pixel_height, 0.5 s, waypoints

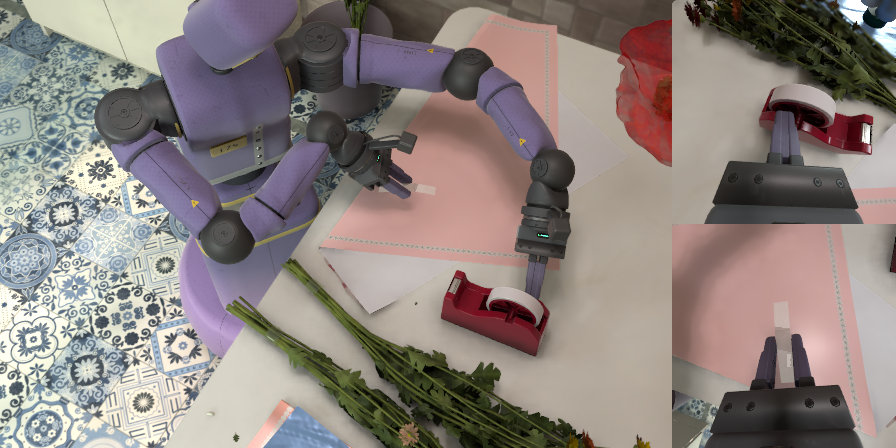R 55 1123 760, 67 73 -9, -14 0 -99, 17. L 235 1080 538, -18 54 -82, -98 0 21, 0. Camera 1175, -4 85 52, 100 5 0

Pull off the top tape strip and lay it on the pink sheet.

R434213027501495504497 L531291090502500500500
